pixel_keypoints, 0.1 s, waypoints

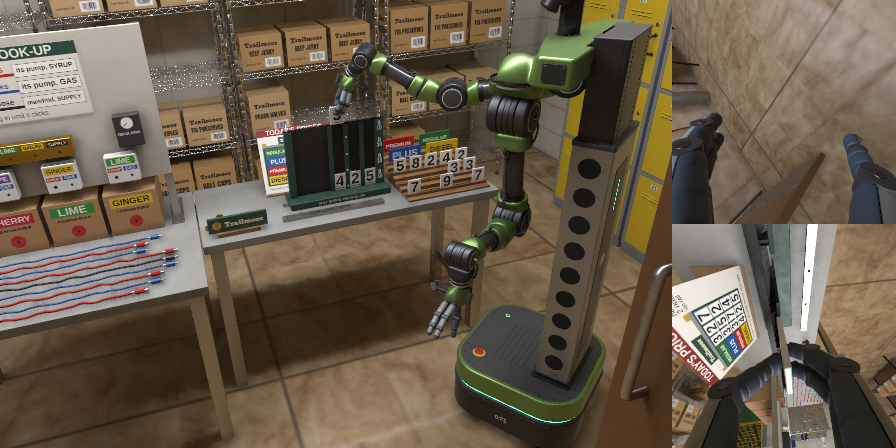R 4 -430 2093, -34 89 29, 30 40 -86, 1, tips 0 -8 145, 12 10 146, -12 11 146. L 311 312 1581, -33 94 2, 55 18 82, 126, tips 0 75 145, 12 -74 147, -12 -74 147. Base. Camera 1760, -6 -87 -49

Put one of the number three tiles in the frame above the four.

R511288505499333503500334507t500509496i500493497m500493497 L620601500 B500500501
